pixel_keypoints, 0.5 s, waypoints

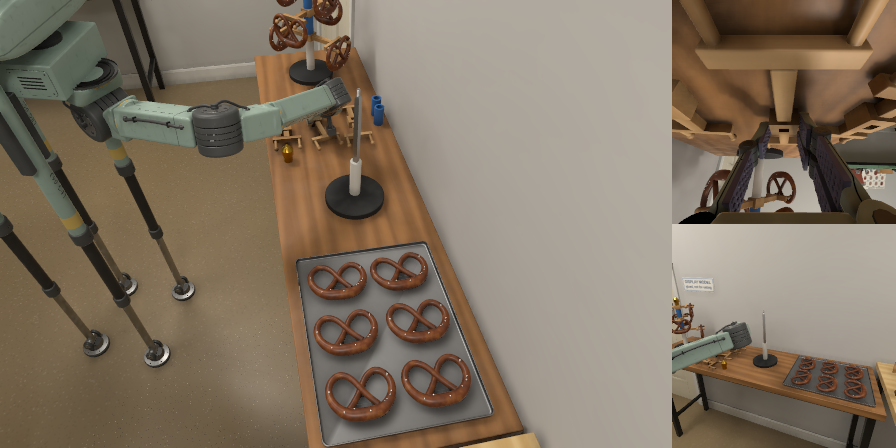R -62 -332 1426, -24 0 97, -94 27 -23, 34. Base. Camera 871, 0 -67 -74

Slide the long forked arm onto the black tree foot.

R486308474485323476471328477 B500500500
